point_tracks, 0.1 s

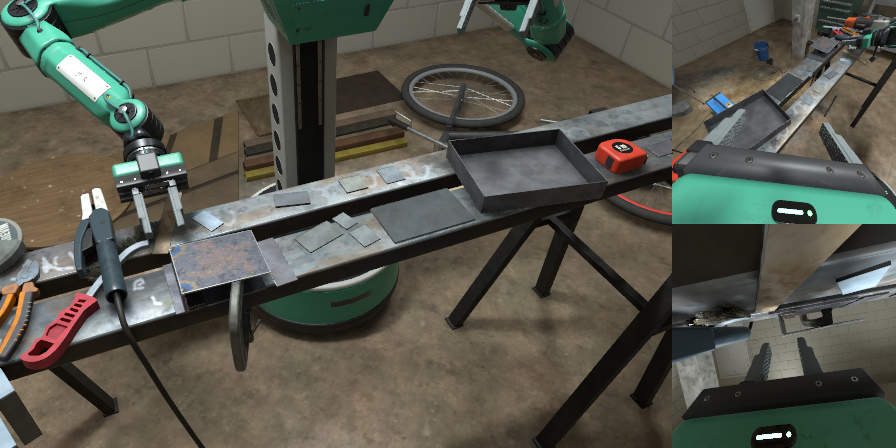R -270 3 904, 35 83 -43, 92 -24 30, 39. L 295 -370 1084, -37 90 -23, -84 -22 50, 110. Camera 1563, 1 -75 -66
0: (147.2, 165.0, 0.955)
1: (144.1, 229.5, 0.895)
2: (182.0, 220.7, 0.912)
10: (510.3, -23.9, 1.111)
11: (458.7, 25.8, 1.117)
12: (525.8, 28.7, 1.051)

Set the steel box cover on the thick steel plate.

0: (149.9, 177.4, 0.960)
1: (147.1, 242.5, 0.900)
2: (184.8, 233.4, 0.917)
10: (510.3, -23.8, 1.111)
11: (458.8, 25.8, 1.117)
12: (525.8, 28.8, 1.051)
